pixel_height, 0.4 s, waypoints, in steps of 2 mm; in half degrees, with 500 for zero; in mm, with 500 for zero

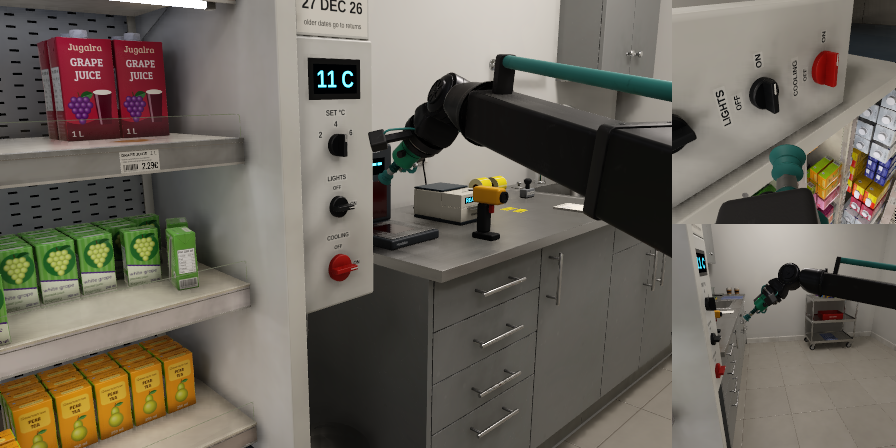R 78 133 941, -50 65 58, 55 75 -37, 40. Camera 1315, 0 22 98, 100 2 0

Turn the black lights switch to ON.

R392174596500500500500
